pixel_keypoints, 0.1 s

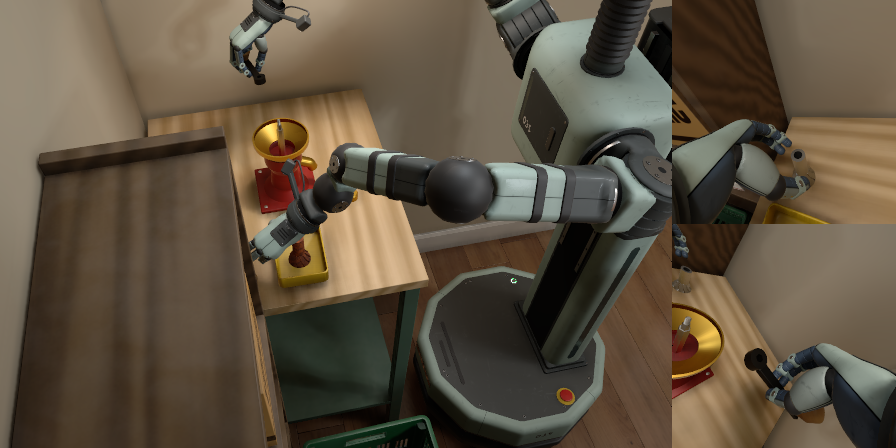R -173 -319 1269, 2 62 78, -92 32 -24, 9, tips 13 28 104, 21 49 105, 6 49 105, -8 36 47. L -149 40 1154, -43 25 87, 62 -62 49, 42, tips 13 -12 104, 20 -66 105, 5 -67 105, -9 -34 55. Base. Camera 1833, -2 -62 -78

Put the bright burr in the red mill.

R408191500420266499411270500t502521492i497489495m498491496r500500500 L433513498418523495400554495t500500500i500500500m500500500r500500500 B500500500
